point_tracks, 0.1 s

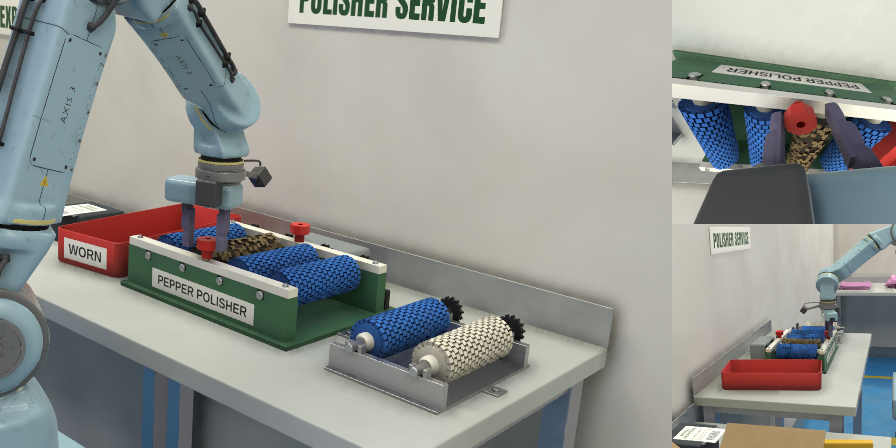R -167 26 1203, -7 97 22, -94 -14 32, 41. Camera 404, 7 -97 -22
0: (220.2, 157.5, 1.176)
1: (236.3, 244.6, 1.194)
2: (197.6, 238.1, 1.213)

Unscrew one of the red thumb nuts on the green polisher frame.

0: (220.2, 157.4, 1.176)
1: (223.6, 242.4, 1.200)
2: (210.1, 240.2, 1.207)
